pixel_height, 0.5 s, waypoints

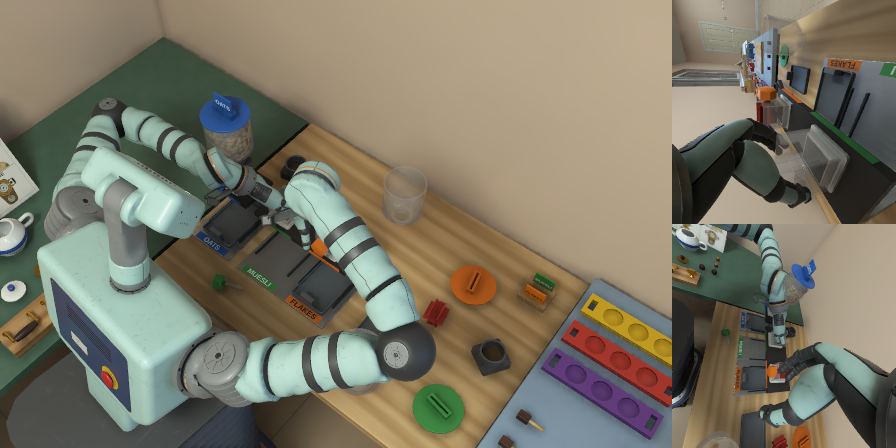R -65 1076 774, 3 97 -23, -16 23 96, 46, tips 13 10 104, 18 69 105, 3 69 105. L -123 1287 1019, 40 76 51, -78 -1 62, 54, tips 12 -5 105, 18 -71 105, 3 -72 106. Base. Camera 1478, -1 80 60, 100 1 0

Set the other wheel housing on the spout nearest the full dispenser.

R303234402t500500500i500500500m500499500 L285201191500500500507t500503500i500496500m500496500 B500500500
